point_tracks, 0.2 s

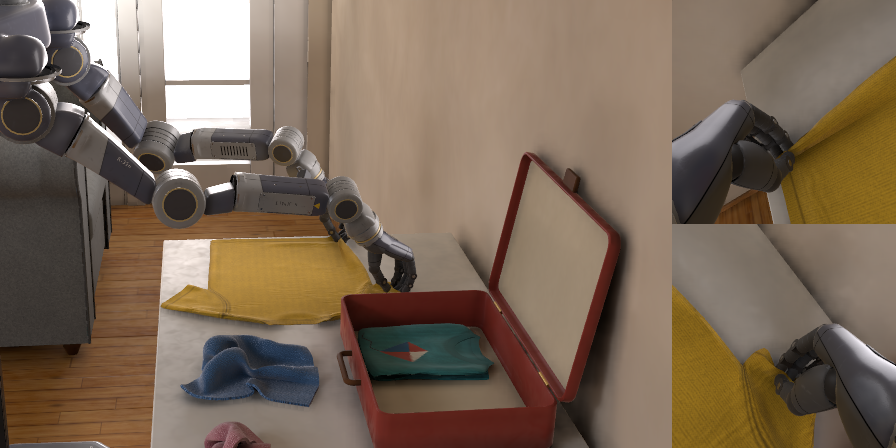R 101 126 2075, -2 94 35, 87 -16 46, 0, tips 17 48 119, 20 61 124, 4 59 123, -12 59 122, -28 61 109. L 4 30 2327, -2 94 35, -99 2 -12, 0, tips 17 -45 120, 21 -59 124, 4 -58 123, -13 -58 122, -27 -60 109. Base. Camera 858, 2 -94 -35
0: (388.6, 230.3, 2.033)
1: (381.9, 288.3, 2.071)
2: (390.6, 286.4, 2.080)
3: (0.017, 0.048, 0.119)
4: (0.020, 0.061, 0.124)
5: (0.004, 0.059, 0.123)
6: (-0.012, 0.059, 0.122)
7: (-0.028, 0.061, 0.109)
10: (338.1, 184.7, 2.285)
11: (332.4, 236.6, 2.326)
12: (341.4, 236.4, 2.328)
13: (0.017, -0.045, 0.120)
14: (0.021, -0.059, 0.124)
15: (0.004, -0.058, 0.123)
16: (-0.013, -0.058, 0.122)
17: (-0.027, -0.060, 0.109)
base: (0.000, 0.000, 0.000)

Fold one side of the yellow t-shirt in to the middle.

0: (387.8, 231.5, 2.032)
1: (380.9, 289.5, 2.069)
2: (389.6, 287.7, 2.079)
3: (0.019, 0.061, 0.113)
4: (0.020, 0.048, 0.120)
5: (0.004, 0.054, 0.122)
6: (-0.012, 0.057, 0.122)
7: (-0.028, 0.060, 0.109)
10: (337.2, 185.5, 2.286)
11: (331.3, 237.3, 2.327)
12: (340.4, 237.1, 2.329)
13: (0.019, -0.061, 0.112)
14: (0.020, -0.044, 0.119)
15: (0.005, -0.053, 0.122)
16: (-0.013, -0.056, 0.122)
17: (-0.027, -0.057, 0.109)
